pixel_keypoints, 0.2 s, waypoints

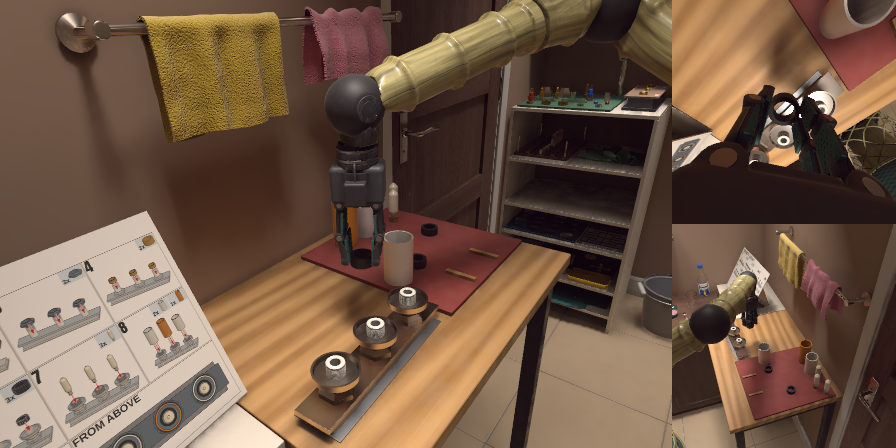R 42 41 718, 7 91 42, 98 1 -17, 36. Camera 1315, -6 -91 -41

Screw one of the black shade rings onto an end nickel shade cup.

R516452448506562440534557461
